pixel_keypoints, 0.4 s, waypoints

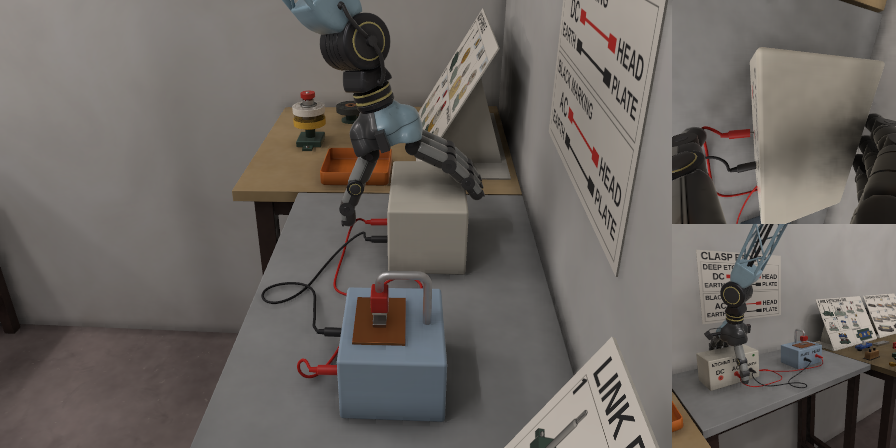R 125 -34 1074, 35 85 39, 93 -26 -27, 152, tips 0 -111 164, 30 107 167, 0 107 167, -30 107 168. Camera 547, -5 -88 -46

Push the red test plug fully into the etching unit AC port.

R551371500t500516512i500498502m500497502r500496502
